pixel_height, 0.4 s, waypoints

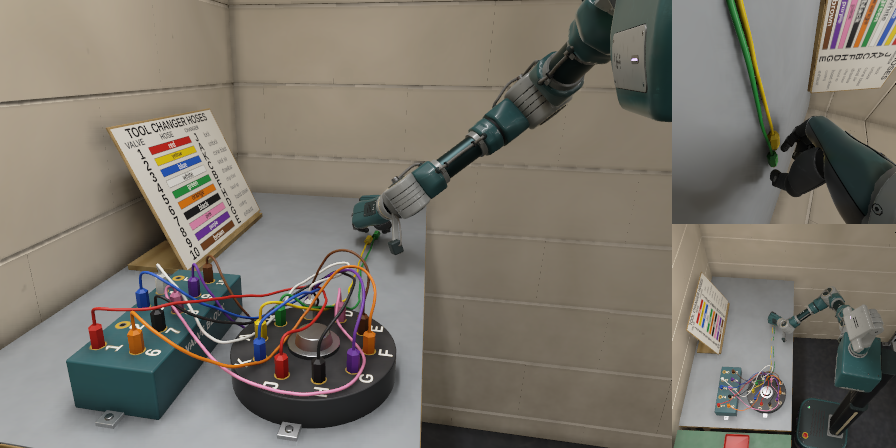R 98 381 1082, 28 58 77, -95 7 29, 18, tips 15 24 124, 15 70 125, 6 43 74, -10 40 66, -22 39 59. Base. Camera 404, 0 32 95, 100 -1 0

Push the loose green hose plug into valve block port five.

R374234009500500500499t500501500i500499500m500500500r500500501l500500500 B500500500
